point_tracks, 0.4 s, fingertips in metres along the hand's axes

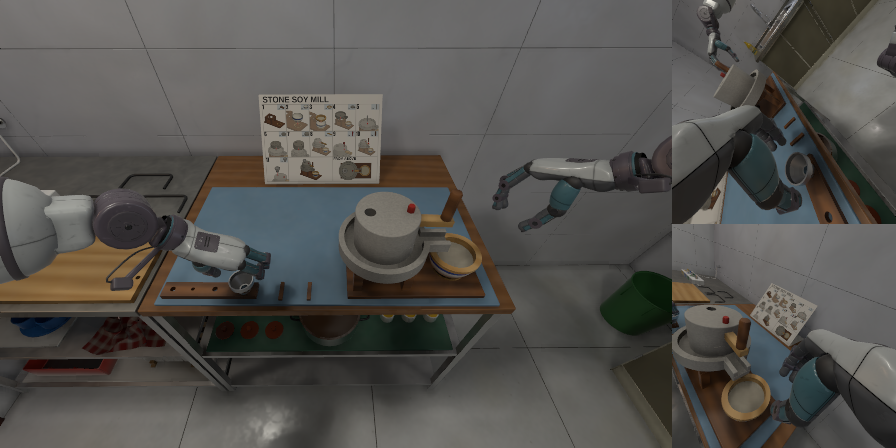R 382 -24 595, -29 67 68, -48 -72 50, 44, tips 21 26 153, 29 91 155, 6 90 154. L -226 109 637, -1 46 89, -100 1 -2, 80, tips 21 -7 153, 30 -108 155, 6 -108 154. Base. Head 0 46. Camera 635, 0 -70 -72
0: (560.4, 166.3, 0.513)
1: (525.6, 222.5, 0.579)
2: (501.5, 201.5, 0.612)
3 thumb: (0.021, 0.026, 0.153)
4 index: (0.029, 0.091, 0.155)
5 middle: (0.006, 0.090, 0.154)
10: (217.3, 251.6, 0.530)
11: (214.3, 271.0, 0.636)
12: (258.4, 270.4, 0.638)
13 thumb: (0.021, -0.007, 0.153)
14 index: (0.030, -0.108, 0.155)
15 middle: (0.006, -0.108, 0.154)
base: (0.000, 0.000, 0.000)
head: (0.000, 0.801)

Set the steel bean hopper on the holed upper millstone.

0: (560.3, 166.4, 0.514)
1: (525.6, 222.5, 0.580)
2: (501.5, 201.5, 0.612)
3 thumb: (0.021, 0.025, 0.153)
10: (218.3, 253.5, 0.534)
11: (215.4, 272.8, 0.640)
12: (259.2, 271.6, 0.642)
